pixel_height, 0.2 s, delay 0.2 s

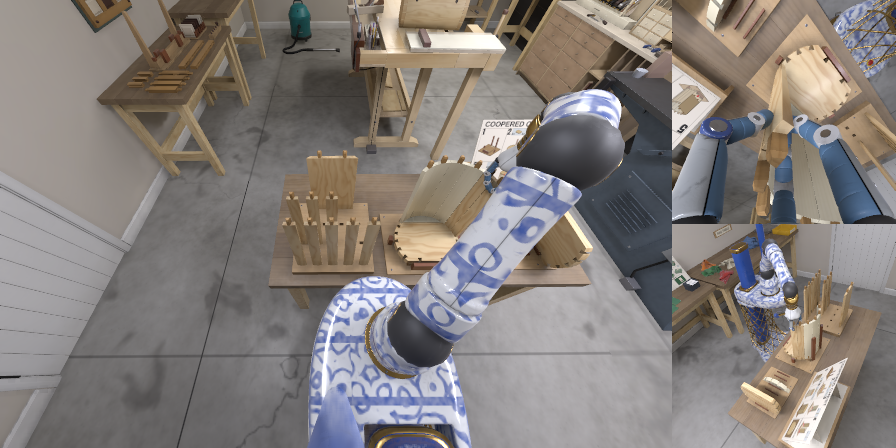R 491 536 468, -2 100 0, -96 -2 -26, 6, tips 0 -21 146, 4 2 147, -6 3 146. Base. Head 0 58. Camera 861, 0 85 53, 100 0 0

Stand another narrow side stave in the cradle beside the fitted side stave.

R491187322500500500554t500481500i530517499m474515501 B500500500
